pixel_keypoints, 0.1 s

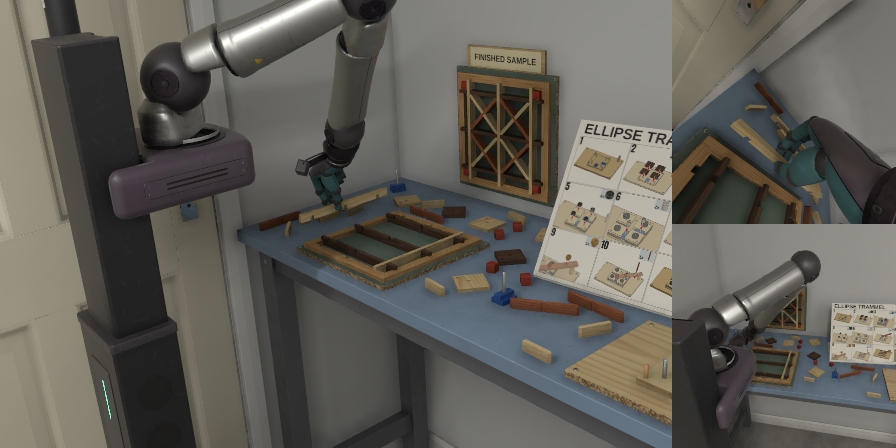R -3 -44 1695, 28 80 53, -59 -29 75, 3, tips 15 38 124, 24 55 126, 7 56 125, -10 42 56, -22 42 51. Base. Camera 1508, -8 -93 -35

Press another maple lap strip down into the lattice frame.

R497408483515480485511476482t502516495i498491497m499493497r500500500l500500500 B500500500
